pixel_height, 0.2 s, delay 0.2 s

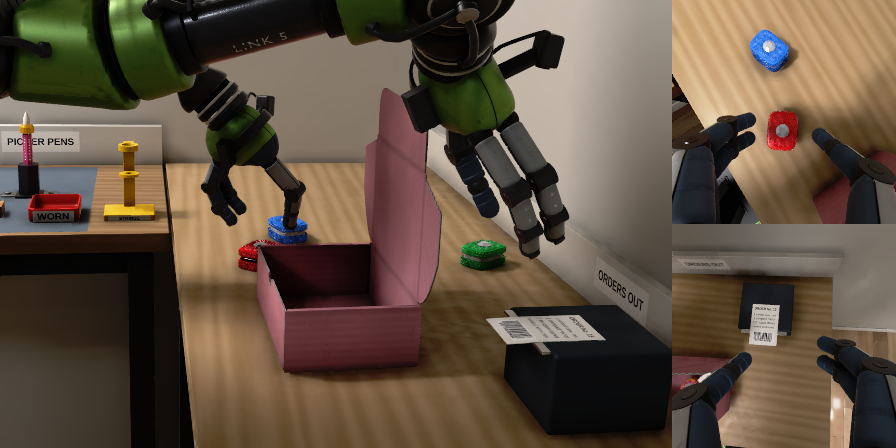R 149 214 800, 42 89 15, 32 1 -95, 71, tips 0 -45 146, 12 44 147, -12 44 147. L -80 342 1239, 19 91 38, 89 0 -45, 61, tips 0 40 145, 12 -38 146, -12 -39 147. Base. Camera 410, 1 27 96, 100 -4 0

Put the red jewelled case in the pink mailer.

R511215196500500500501t500500500i500501500m500501500 L259248024500500500485t500492500i500507500m500508500 B500500500
